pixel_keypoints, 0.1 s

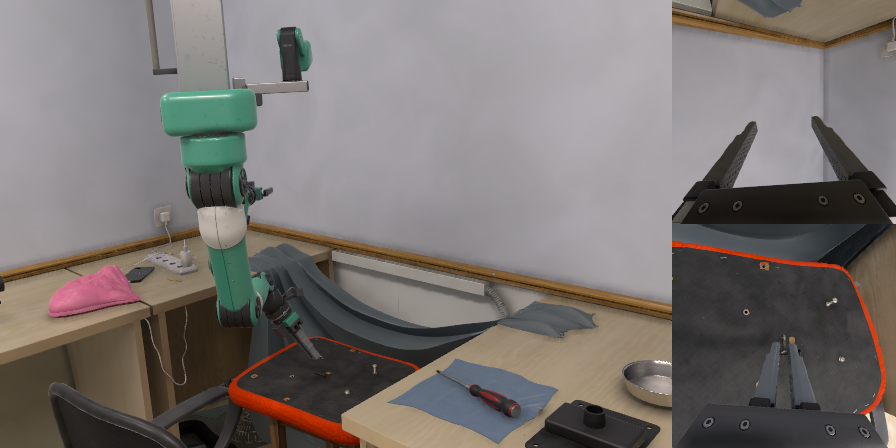R -62 352 1667, 57 78 26, 55 -14 -82, 12. L -271 -115 2128, 11 -16 98, -99 3 11, 80. Base. Camera 1399, -5 -97 -22

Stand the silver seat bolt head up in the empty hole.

R446644497468696493474692502 L413454500 B500500500
